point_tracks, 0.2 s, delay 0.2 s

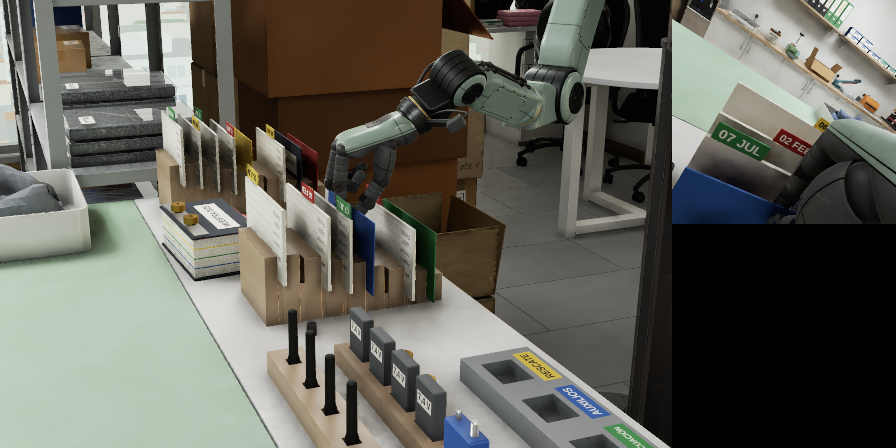R 24 -24 1495, -21 95 25, -97 -17 -16, 0, tips 20 45 148, 22 67 150, 8 52 90, -14 49 80. Base. Camera 583, -1 -95 -31
0: (366.8, 133.7, 1.466)
1: (356.5, 209.0, 1.497)
2: (344.1, 206.8, 1.494)
3: (0.020, 0.045, 0.148)
4: (0.022, 0.067, 0.150)
5: (0.008, 0.052, 0.090)
6: (-0.014, 0.049, 0.080)
base: (0.000, 0.000, 0.000)

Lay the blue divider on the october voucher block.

0: (366.8, 123.8, 1.461)
1: (356.5, 199.6, 1.492)
2: (344.1, 197.4, 1.489)
3: (0.022, 0.064, 0.142)
4: (0.025, 0.047, 0.143)
5: (0.008, 0.052, 0.087)
6: (-0.014, 0.049, 0.078)
